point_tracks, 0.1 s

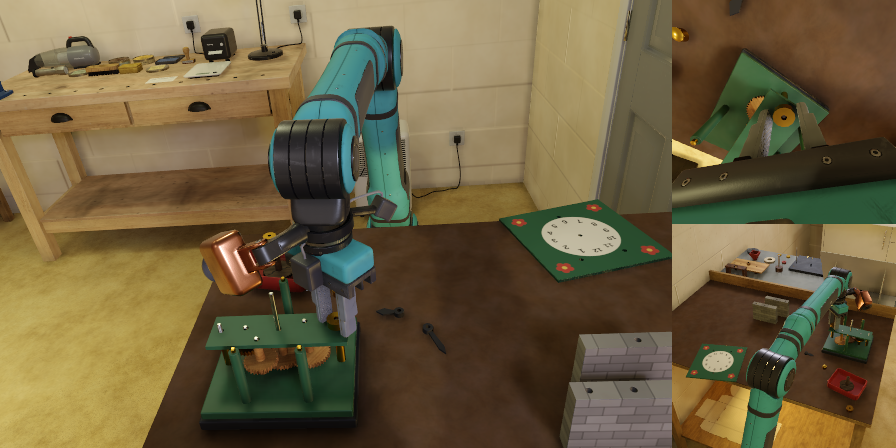R 0 121 680, 10 85 52, 70 31 -65, 32. Base. Camera 1453, -10 -85 -51
0: (324.6, 239.1, 0.618)
1: (321.1, 308.7, 0.697)
2: (349.5, 326.1, 0.663)
base: (0.000, 0.000, 0.000)

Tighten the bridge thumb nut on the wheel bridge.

0: (324.7, 239.4, 0.618)
1: (314.8, 316.7, 0.685)
2: (354.8, 318.3, 0.675)
